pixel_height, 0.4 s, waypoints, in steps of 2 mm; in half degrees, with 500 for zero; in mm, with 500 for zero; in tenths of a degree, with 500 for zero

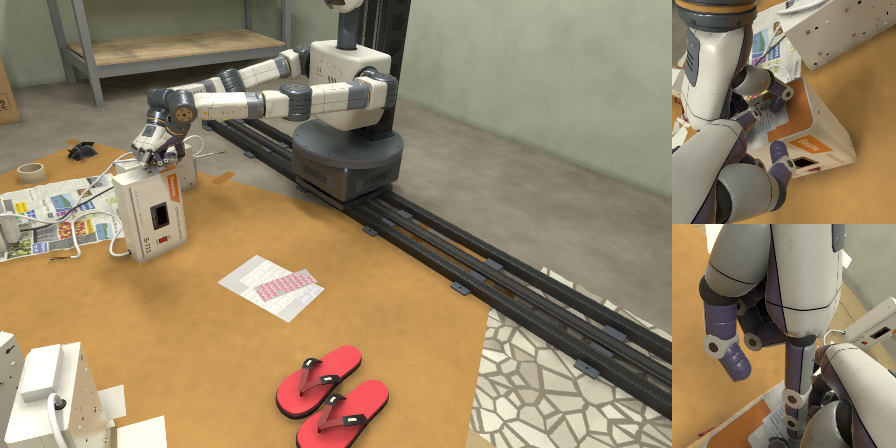R -518 668 1263, -2 100 -7, -24 -7 -97, 28, tips 16 17 107, 16 76 108, 6 44 74, -10 40 66, -21 39 60. L -430 642 1227, 20 97 -9, 88 -22 -41, 0, tips 33 -78 95, 27 -144 97, 5 -40 64, -10 -38 59, -22 -38 55. Base. Camera 962, 4 55 84, 100 -7 0

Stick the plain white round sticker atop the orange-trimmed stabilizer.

R155170146500500500499t500500500i500500500m500499500r500500499l500500500 L178170159500500500501t500500499i500499498m500501500r500500500l500500500 B500500500
